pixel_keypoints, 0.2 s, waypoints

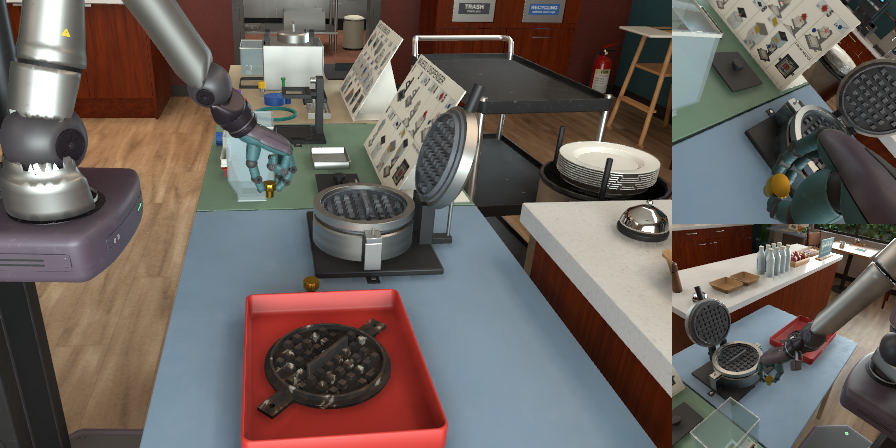R -130 -79 1211, -3 90 44, 89 -18 42, 20, tips 15 28 124, 25 64 126, 6 62 125, -10 43 56, -22 42 51. Base. Camera 581, 2 -90 -44

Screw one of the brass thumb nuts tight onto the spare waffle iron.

R439335499435426500446421498t503521494i498487496m500492497r500500500l501499501 B500500500
